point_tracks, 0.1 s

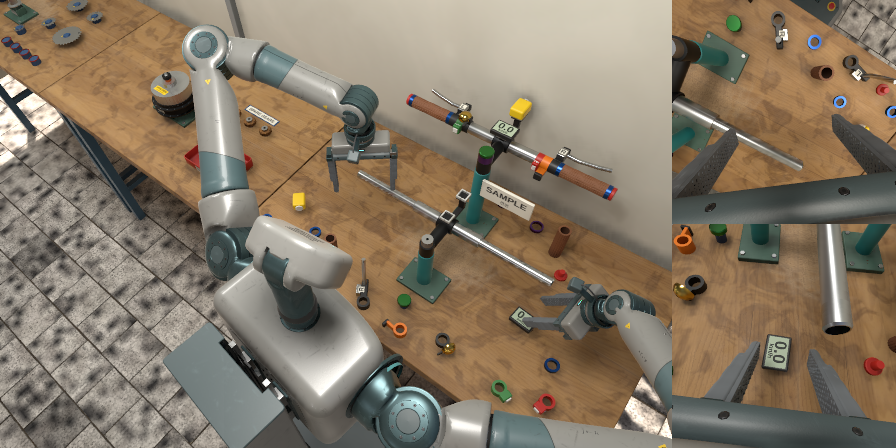R 486 210 1266, -33 16 93, 70 -62 35, 65. L 70 -97 1309, 10 57 82, -99 3 10, 128. Base. Camera 1279, -9 -57 -82
0: (574.6, 310.4, 1.154)
1: (527.0, 322.6, 1.251)
2: (547.1, 298.6, 1.281)
10: (360.6, 150.9, 1.211)
11: (333.7, 185.0, 1.316)
12: (393.3, 182.8, 1.301)
base: (0.000, 0.000, 0.000)

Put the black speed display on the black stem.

0: (571.1, 313.3, 1.154)
1: (523.5, 324.8, 1.252)
2: (543.9, 300.9, 1.281)
10: (360.6, 150.9, 1.211)
11: (333.7, 185.0, 1.316)
12: (393.2, 182.9, 1.301)
